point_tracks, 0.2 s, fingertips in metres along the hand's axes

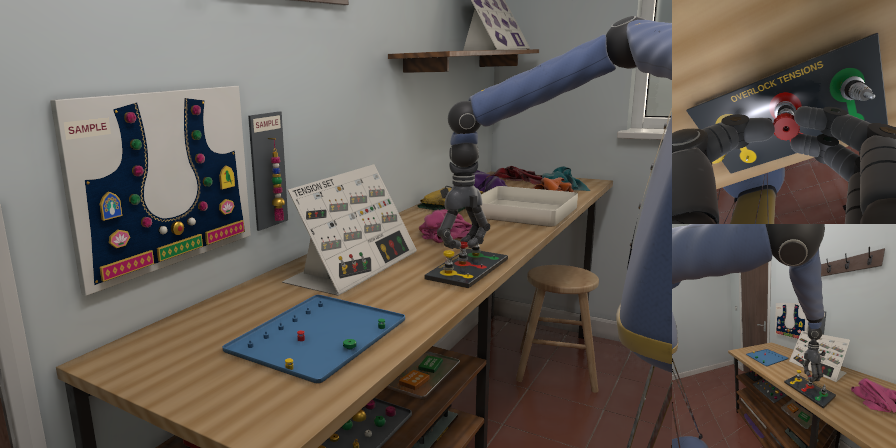R 355 63 1673, 4 96 26, 88 -16 45, 17, tips 0 -21 158, 15 19 160, -15 18 159. Camera 581, -4 -96 -26
0: (462.2, 203.9, 1.642)
1: (456.4, 246.7, 1.664)
2: (466.8, 244.4, 1.681)
3 thumb: (0.000, -0.021, 0.158)
4 index: (0.015, 0.019, 0.160)
5 middle: (-0.015, 0.018, 0.159)

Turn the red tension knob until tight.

0: (462.1, 203.8, 1.642)
1: (457.6, 245.6, 1.673)
2: (465.3, 245.1, 1.675)
3 thumb: (0.000, -0.017, 0.156)
4 index: (0.015, 0.017, 0.158)
5 middle: (-0.015, 0.016, 0.159)
